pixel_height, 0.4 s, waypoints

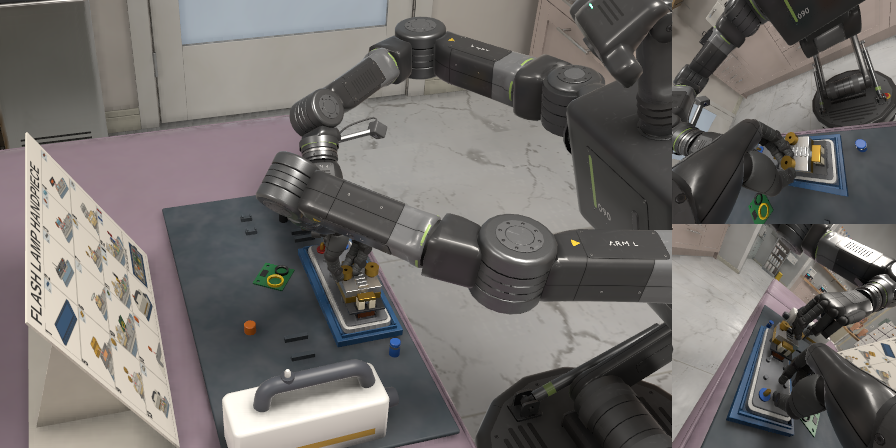R 24 897 1145, 3 97 -26, 12 -26 -96, 3, tips 15 34 124, 16 61 125, 6 44 74, -10 40 66, -21 39 60. L 40 850 1026, 0 100 -1, -67 -1 -74, 12, tips 15 -33 124, 25 -60 125, 6 -59 126, -10 -43 56, -22 -42 51. Camera 950, 2 60 80, 100 -3 0

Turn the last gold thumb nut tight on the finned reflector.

R332248045500500500516t498484502i500500500m500500500r500500500l500500500 L344268102500492500489t500496498i499502499m500502499r500500500l500500500
